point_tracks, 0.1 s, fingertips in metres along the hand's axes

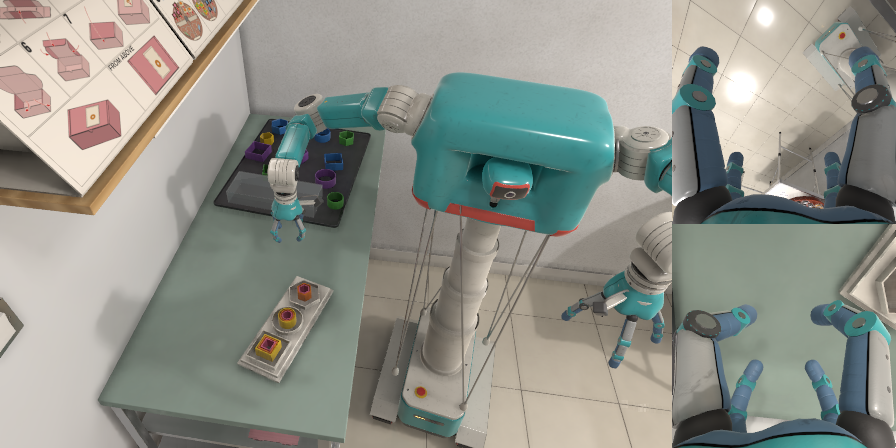R -135 21 1362, 0 73 69, -65 52 -55, 65, tips 0 -39 123, 39 0 123, 0 39 123, -39 0 123. L 485 180 835, -1 72 70, -95 -22 22, 126, tips 0 73 123, 73 0 123, 0 -73 123, -73 0 123. Base. Camera 1929, 1 -72 -69
0: (285.1, 198.7, 1.279)
1: (298.3, 222.7, 1.385)
2: (277.5, 238.3, 1.338)
3 thumb: (0.000, -0.039, 0.123)
4 index: (0.039, 0.000, 0.123)
5 middle: (0.000, 0.039, 0.123)
6 ring: (-0.039, 0.000, 0.123)
10: (641.1, 282.5, 0.751)
11: (566.1, 314.4, 0.850)
12: (655.4, 336.7, 0.819)
13 thumb: (0.000, 0.073, 0.123)
14 index: (0.073, 0.000, 0.123)
15 middle: (0.000, -0.073, 0.123)
16 ring: (-0.073, 0.000, 0.123)
base: (0.000, 0.000, 0.000)

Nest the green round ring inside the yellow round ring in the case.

0: (284.3, 186.0, 1.318)
1: (297.7, 210.6, 1.423)
2: (276.5, 224.9, 1.378)
10: (641.1, 282.5, 0.751)
11: (566.1, 314.4, 0.850)
12: (655.4, 336.8, 0.819)
